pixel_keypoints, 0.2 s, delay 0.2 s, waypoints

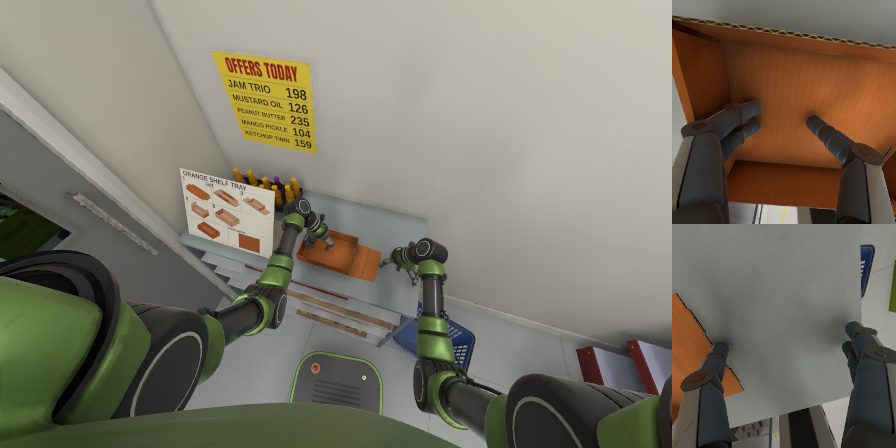R 247 196 897, 6 60 80, 86 38 -35, 126, tips 0 -73 147, 12 74 147, -12 73 147. L -71 95 969, -1 58 82, 95 25 -17, 50, tips 0 34 146, 12 -33 147, -12 -34 147. Base. Camera 863, 0 -58 -81

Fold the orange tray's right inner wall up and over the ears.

R564549502542558502577584501t500496498i500501500m500500501 L482512510491537508474530510t500509501i500501500m500501500 B500500500
